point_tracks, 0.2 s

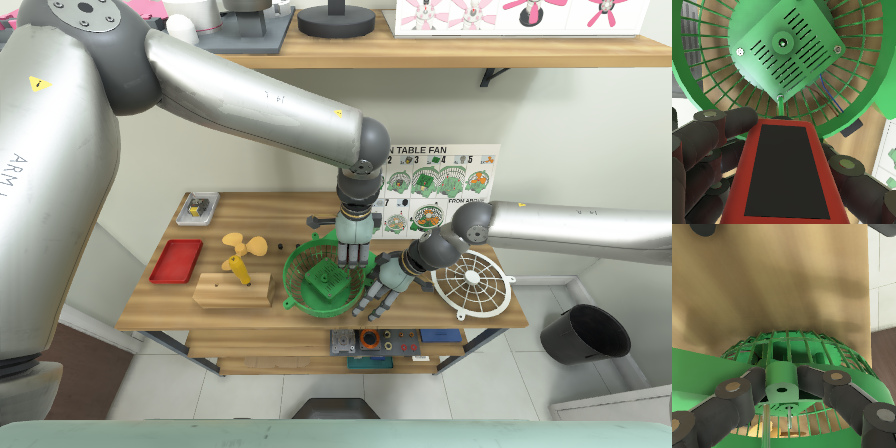R 89 153 666, -46 47 76, -26 74 -62, 13, tips 0 -17 144, 23 79 144, 0 13 146, -23 87 141. L 35 64 616, -2 62 78, 0 -78 62, 35, tips 0 25 144, 23 -25 147, 0 -28 145, -23 -24 146. Base. Head 0 50. Camera 700, 0 -64 -77
0: (399.8, 266.9, 0.575)
1: (370.7, 277.2, 0.676)
2: (368.4, 288.5, 0.656)
3: (0.000, -0.017, 0.144)
4: (0.023, 0.079, 0.144)
5: (0.000, 0.013, 0.146)
6: (-0.023, 0.087, 0.141)
10: (353.6, 217.9, 0.522)
11: (349.5, 240.5, 0.633)
12: (350.3, 260.3, 0.599)
13: (0.000, 0.025, 0.144)
14: (0.023, -0.025, 0.147)
15: (0.000, -0.028, 0.145)
16: (-0.023, -0.024, 0.146)
base: (0.000, 0.000, 0.000)
head: (0.001, 0.874)

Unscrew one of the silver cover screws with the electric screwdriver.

0: (400.0, 266.7, 0.575)
1: (370.4, 279.1, 0.672)
2: (369.0, 286.0, 0.659)
3: (0.000, 0.011, 0.128)
4: (0.023, 0.079, 0.145)
5: (0.000, -0.027, 0.118)
6: (-0.023, 0.087, 0.142)
10: (352.9, 221.2, 0.528)
11: (349.4, 245.4, 0.635)
12: (349.9, 259.8, 0.610)
13: (0.000, -0.018, 0.118)
14: (0.023, 0.002, 0.137)
15: (0.000, -0.010, 0.140)
16: (-0.023, 0.001, 0.137)
